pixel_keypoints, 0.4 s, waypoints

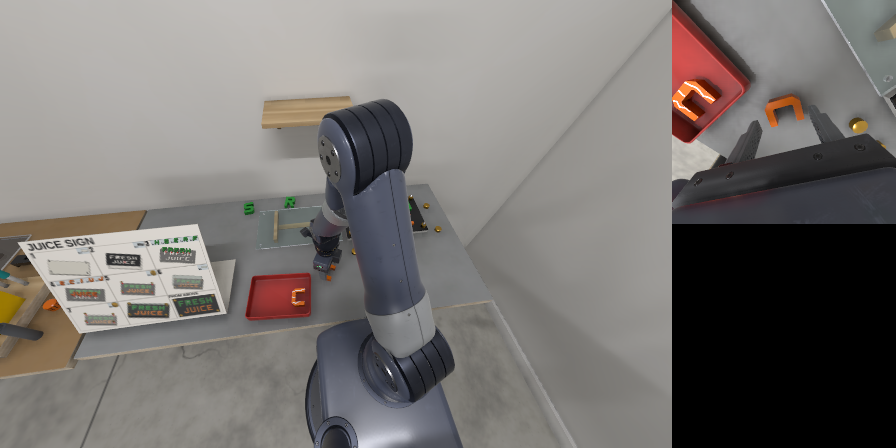R -28 148 771, 0 61 79, 33 -74 58, 69. Base. Head -8 52. Camera 749, 0 -61 -79

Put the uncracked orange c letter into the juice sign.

R490541534486582535494554525 E500500
